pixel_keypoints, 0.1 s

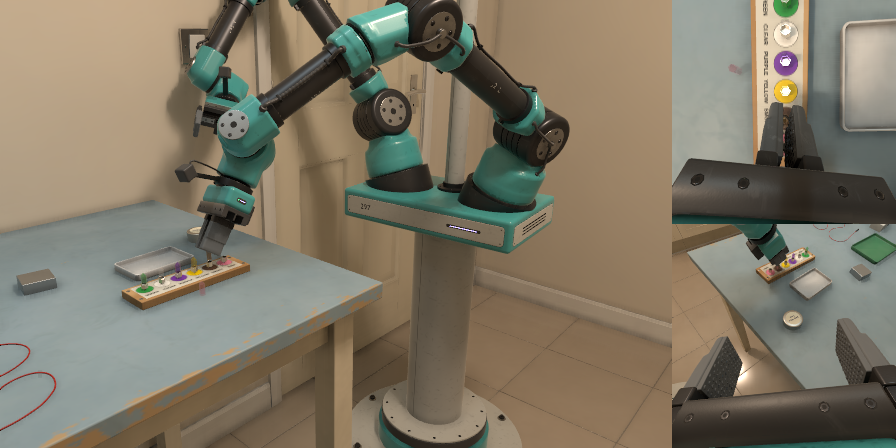R -256 -203 1255, 5 67 -74, -95 -20 -25, 94. L -219 36 976, -34 93 -15, -61 -10 78, 7. Camera 399, 0 -95 -32

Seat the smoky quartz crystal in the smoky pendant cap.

L399438501371530498376533504
